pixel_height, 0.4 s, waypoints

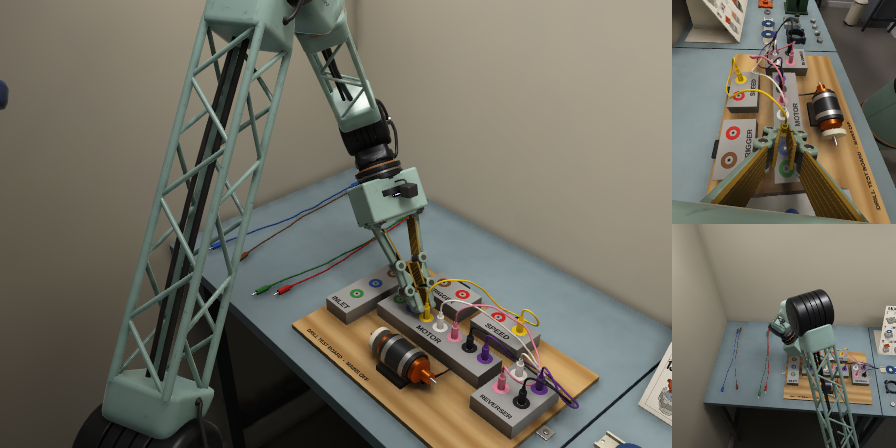R 127 821 993, 28 81 -51, -88 1 -48, 11. Camera 897, -2 55 84, 100 4 0

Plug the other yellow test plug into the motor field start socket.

R420297078504500501489
